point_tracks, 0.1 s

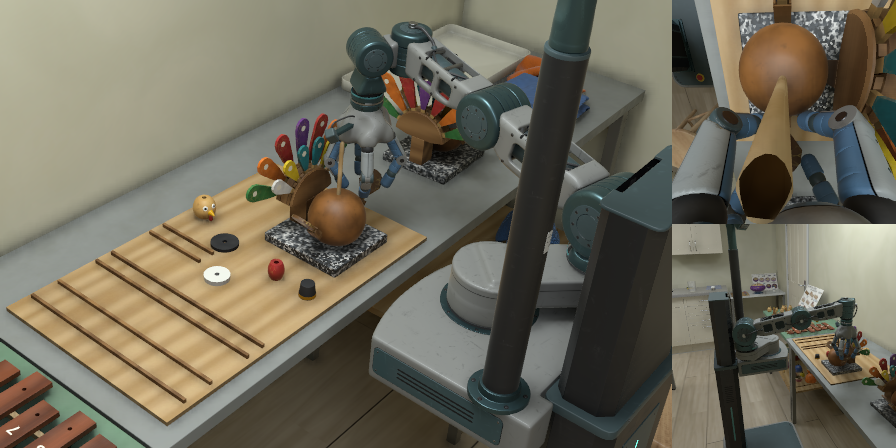R 50 -84 1897, -3 82 57, -8 -57 82, 56, tips 0 -31 159, 34 0 159, 0 43 158, -44 0 157. Base. Camera 1114, 6 -83 -56
0: (364.6, 122.7, 1.829)
1: (363.6, 189.5, 1.866)
2: (359.4, 168.2, 1.928)
3: (0.000, -0.031, 0.159)
4: (0.034, 0.000, 0.159)
5: (0.000, 0.043, 0.158)
6: (-0.044, 0.000, 0.157)
base: (0.000, 0.000, 0.000)

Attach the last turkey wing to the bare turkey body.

0: (366.3, 118.8, 1.829)
1: (365.8, 188.7, 1.858)
2: (360.4, 161.6, 1.937)
3: (0.000, -0.049, 0.158)
4: (0.051, 0.000, 0.158)
5: (0.000, 0.047, 0.157)
6: (-0.047, 0.000, 0.157)
